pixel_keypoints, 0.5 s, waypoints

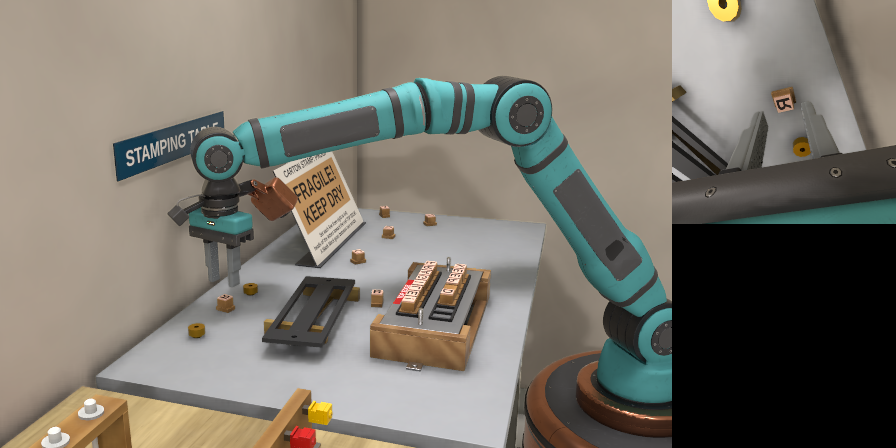R -201 95 1281, 1 96 29, -84 -15 53, 37. Camera 527, -1 -96 -29

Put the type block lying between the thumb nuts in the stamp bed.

R385515509401613509377605509
